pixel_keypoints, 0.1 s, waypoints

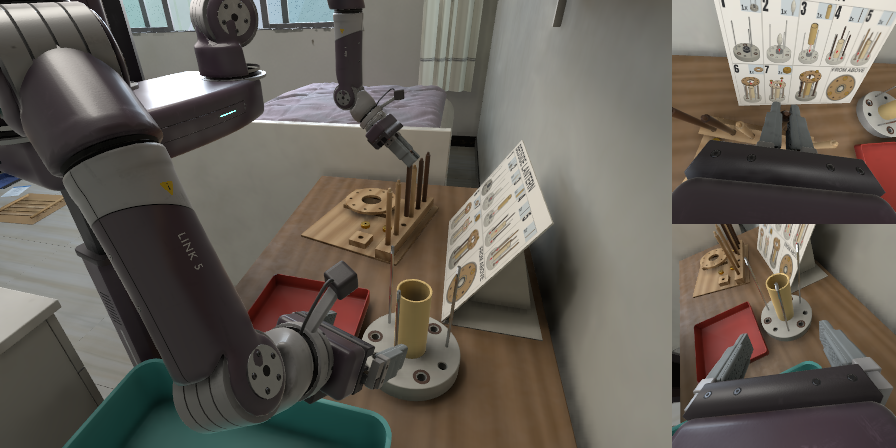R 31 145 478, 49 12 86, 82 27 -50, 94. L 189 -164 951, 70 71 1, -47 47 -74, 13. Base. Camera 598, -4 -86 -52

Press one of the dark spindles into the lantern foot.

R470695501488642501564701498 L548335452580393449583389439 B500500500
